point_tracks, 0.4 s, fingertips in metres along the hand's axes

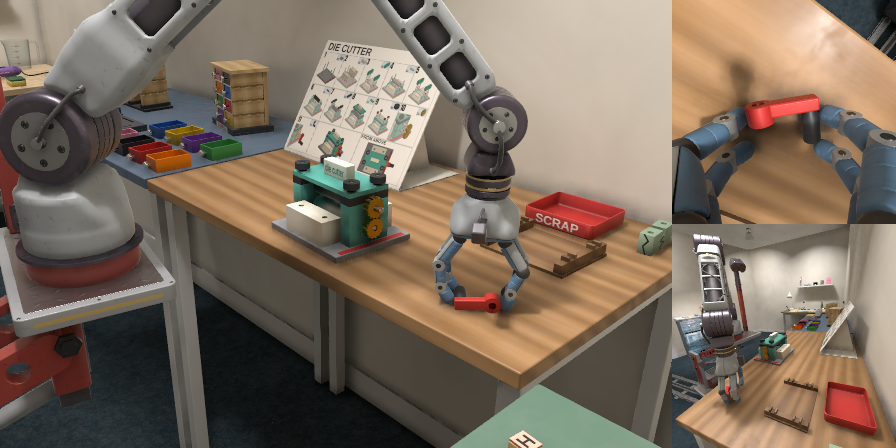R 204 97 928, 1 93 38, -96 -10 27, 62, tips 18 -38 147, 18 40 147, -18 37 147, -18 -38 146. Base. Camera 1279, 0 -92 -38
0: (484.3, 212.6, 0.883)
1: (507.1, 294.5, 0.917)
2: (448.8, 287.1, 0.939)
3 thumb: (0.018, -0.038, 0.147)
4 index: (0.018, 0.040, 0.147)
5 middle: (-0.018, 0.037, 0.147)
6 ring: (-0.018, -0.038, 0.146)
base: (0.000, 0.000, 0.000)

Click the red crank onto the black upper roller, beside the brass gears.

0: (484.4, 211.2, 0.882)
1: (499.6, 292.2, 0.919)
2: (456.2, 286.8, 0.935)
3 thumb: (0.018, -0.004, 0.136)
4 index: (0.018, -0.008, 0.129)
5 middle: (-0.018, -0.009, 0.129)
6 ring: (-0.018, 0.008, 0.129)
